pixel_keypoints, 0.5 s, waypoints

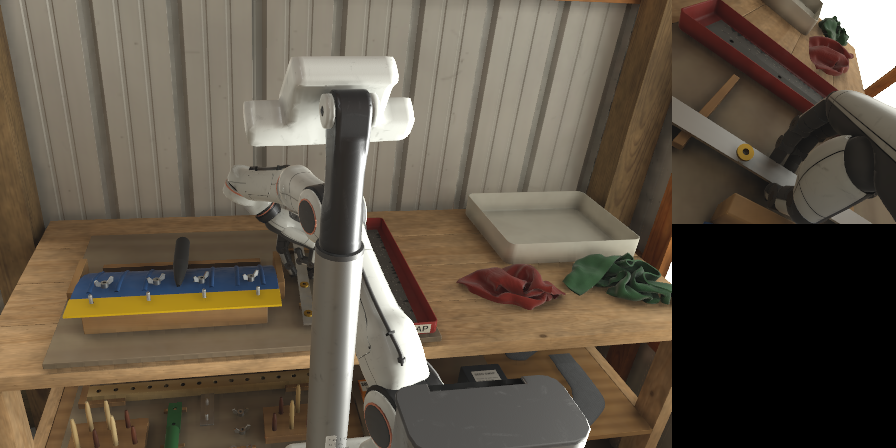R -89 120 1525, -2 88 47, 99 -4 12, 23, tips 22 45 176, 34 90 178, 9 90 178, -14 57 90, -30 56 81. Base. Camera 861, 6 -88 -47

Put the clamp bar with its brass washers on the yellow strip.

R466490490460551490471551489t502522494i498489497m499489496r500501492l500502494 B500500500
